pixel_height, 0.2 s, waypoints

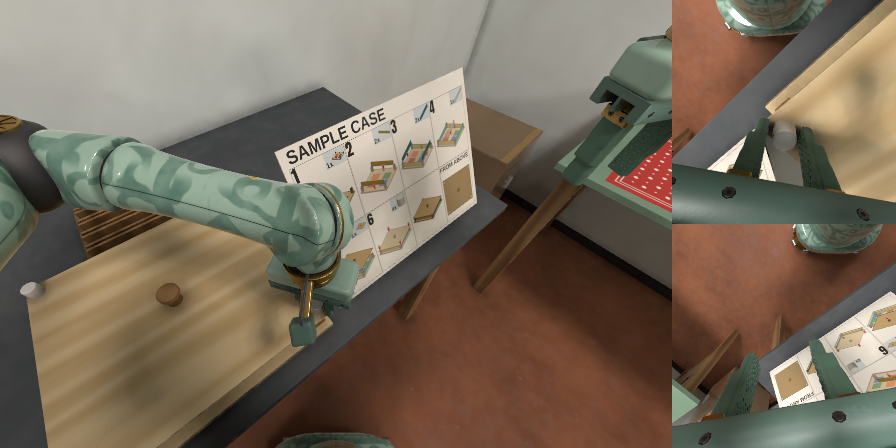R 291 209 243, 1 100 -1, -97 0 -24, 52. L -30 434 180, -1 100 0, -96 -1 29, 31. Base. Head 0 52. Camera 516, 0 79 62, 100 0 0

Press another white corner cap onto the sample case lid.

R600167307 L316303083500500500511 B500500500
